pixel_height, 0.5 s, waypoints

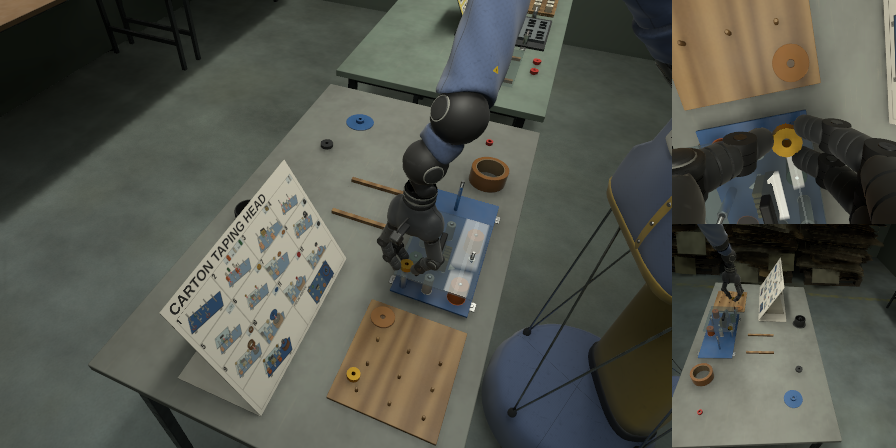R 153 760 612, 0 100 0, -78 1 63, 16, tips 0 -21 176, 15 18 178, -15 18 178. Base. Camera 903, 0 73 69, 100 0 0

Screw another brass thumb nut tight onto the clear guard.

R410253133500475500486t500512496i500491497m500489496 B500500500
